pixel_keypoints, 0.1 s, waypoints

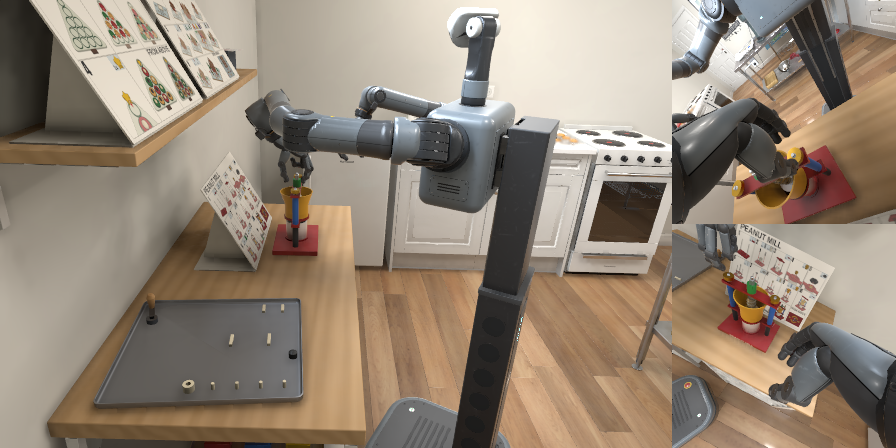R 63 -249 1755, 18 97 13, -98 18 4, 40, tips 17 18 124, 26 75 125, 6 75 124, -15 75 121. L -129 -145 1521, -3 92 40, -100 1 -9, 35, tips 17 -21 123, 26 -73 125, 6 -73 125, -13 -41 67. Base. Camera 739, 3 -92 -40

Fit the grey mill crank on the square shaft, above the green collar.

R510347499523394499509397499t500500500i500500500m500500500r500500500 L455377480445435476465433485t501500500i500500499m500499500r500500500 B500500500
